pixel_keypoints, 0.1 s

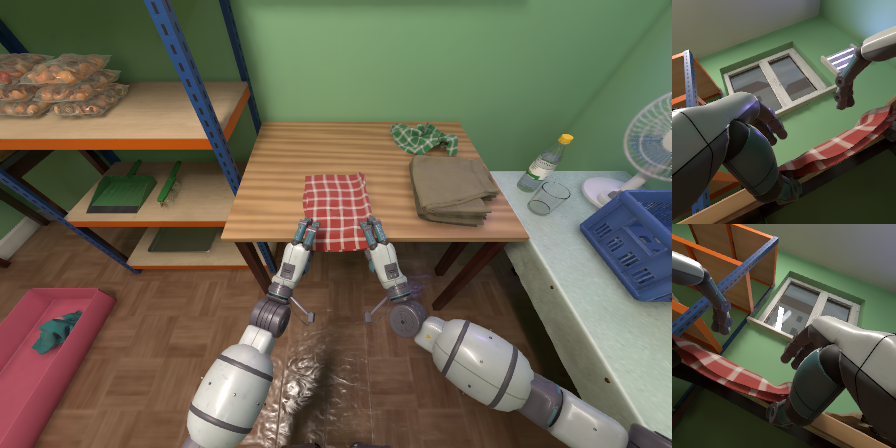R 92 39 730, -29 -53 80, -10 -81 -57, 70, tips 21 13 153, 30 103 155, 6 103 154. L -71 40 731, 30 -52 80, -12 81 57, 70, tips 21 -13 153, 30 -103 155, 6 -103 154. Base. Head 0 52. Camera 1384, 0 -62 -78

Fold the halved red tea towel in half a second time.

R546557490529536495529498487t500500500i500500500m500500500 L459556491475536496477498488t500500500i500500500m500500500 B500500500
